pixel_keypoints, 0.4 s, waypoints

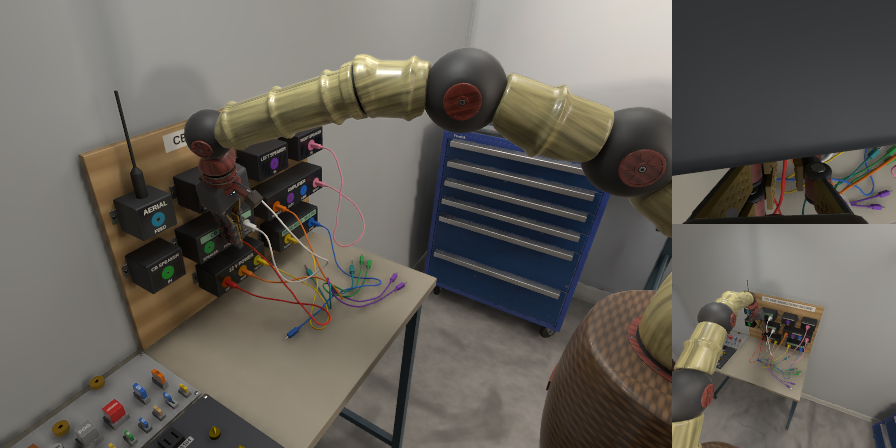R -218 23 955, -2 63 78, 53 -65 54, 10. Camera 743, 1 -86 -52

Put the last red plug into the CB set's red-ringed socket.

R385455509390513513396505507
